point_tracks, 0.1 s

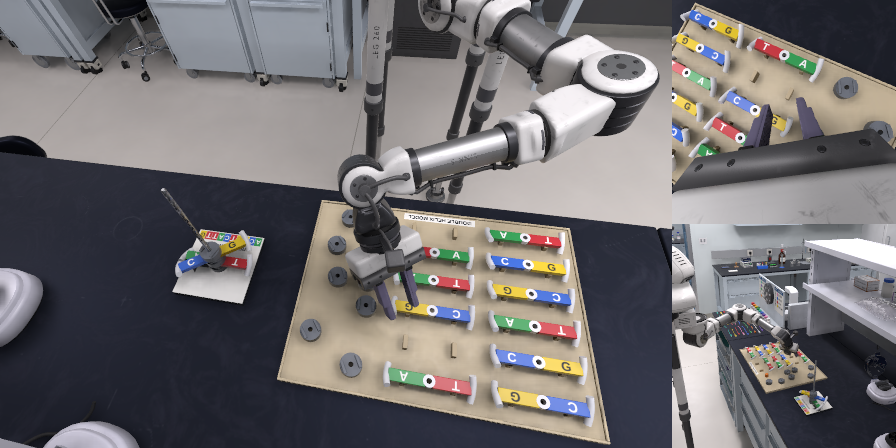R 107 133 586, 32 87 38, -88 42 -22, 34. Base. Camera 668, -6 -53 -84
0: (380.1, 242.2, 0.540)
1: (413.5, 296.1, 0.591)
2: (385.9, 311.5, 0.580)
base: (0.000, 0.000, 0.000)

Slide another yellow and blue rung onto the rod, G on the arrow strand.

0: (398.7, 254.9, 0.529)
1: (434.8, 302.5, 0.586)
2: (410.9, 322.9, 0.570)
